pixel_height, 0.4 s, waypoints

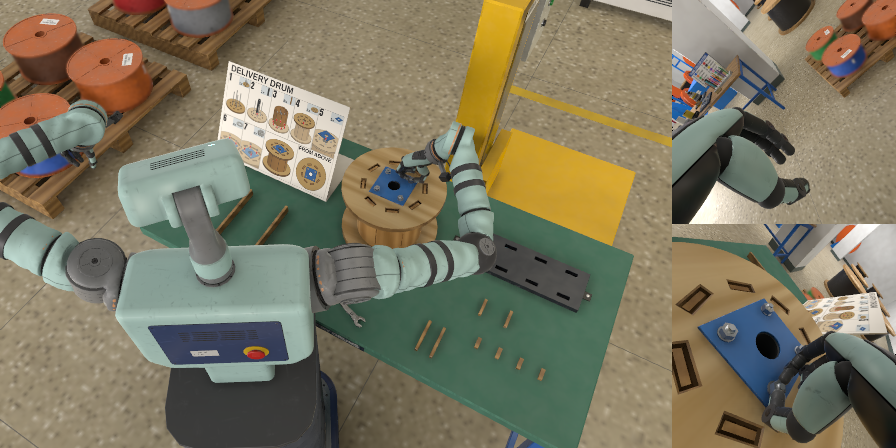R 184 1095 909, 1 100 0, -92 1 39, 4, tips 15 27 90, 16 48 92, 6 38 53. L -611 941 845, 0 100 0, 93 0 -38, 27, tips 13 -20 104, 18 -59 105, 3 -59 105. Base. Camera 1289, -1 82 57, 100 1 0

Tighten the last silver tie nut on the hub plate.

R410179195500580501496t500502499i500497499m500500500 L085162349500500500501t500500500m500501500 B500500500
